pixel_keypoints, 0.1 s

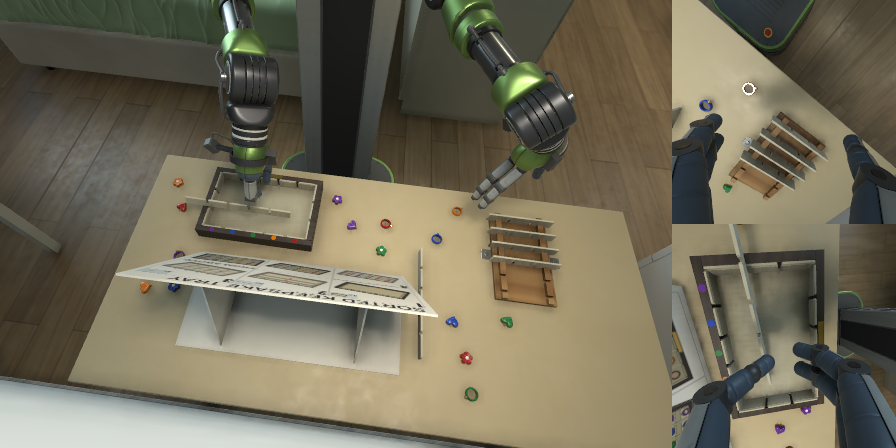R -159 -82 768, -7 36 93, 14 -92 37, 20, tips 0 -19 145, 12 18 147, -12 18 146. L 357 -78 760, -3 48 88, 90 -37 23, 126, tips 0 75 145, 12 -74 147, -12 -74 147. Base. Camera 730, 3 -48 -88

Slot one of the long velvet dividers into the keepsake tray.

R416391504421452502426423505t500499500i500501500m500501500 L701384500699424500643461500 B500500500
